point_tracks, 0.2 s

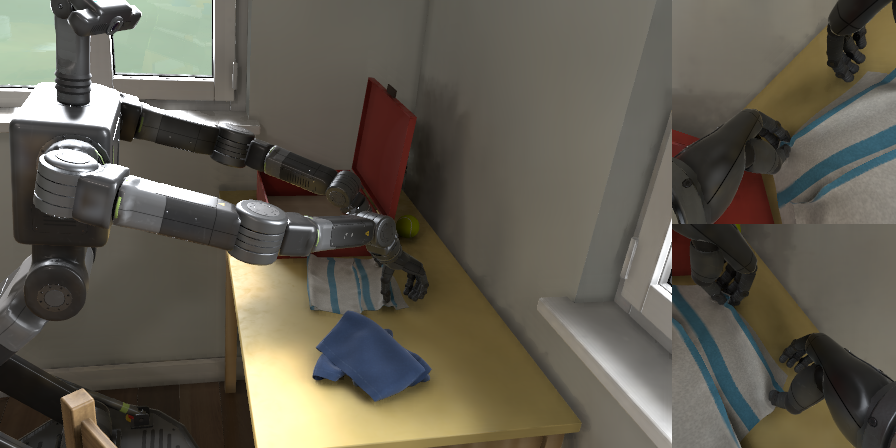R 144 163 1536, -8 90 43, 84 -17 52, 46, tips 15 16 124, 21 77 125, 4 78 125, -13 75 122, -28 79 109. L 112 101 1689, -6 90 42, -100 -3 -8, 0, tips 17 -51 119, 24 -60 126, 4 -55 124, -13 -53 122, -28 -54 109. Base. Camera 818, 8 -90 -43
0: (403.5, 247.5, 1.485)
1: (385.6, 296.6, 1.519)
2: (408.3, 290.2, 1.553)
3: (0.015, 0.016, 0.124)
4: (0.021, 0.077, 0.125)
5: (0.004, 0.078, 0.125)
6: (-0.013, 0.075, 0.122)
7: (-0.028, 0.079, 0.109)
10: (383.2, 220.0, 1.638)
11: (375.0, 262.5, 1.688)
12: (382.7, 262.7, 1.690)
13: (0.017, -0.051, 0.119)
14: (0.024, -0.060, 0.126)
15: (0.004, -0.055, 0.124)
16: (-0.013, -0.053, 0.122)
17: (-0.028, -0.054, 0.109)
base: (0.000, 0.000, 0.000)

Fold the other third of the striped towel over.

0: (402.6, 246.6, 1.485)
1: (384.4, 295.9, 1.518)
2: (407.9, 289.4, 1.554)
3: (0.015, 0.015, 0.124)
4: (0.021, 0.078, 0.125)
5: (0.004, 0.079, 0.125)
6: (-0.013, 0.079, 0.122)
7: (-0.028, 0.080, 0.109)
10: (382.8, 222.0, 1.639)
11: (374.2, 264.4, 1.690)
12: (382.0, 264.6, 1.691)
13: (0.020, -0.077, 0.103)
14: (0.019, -0.035, 0.115)
15: (0.005, -0.045, 0.119)
16: (-0.013, -0.052, 0.122)
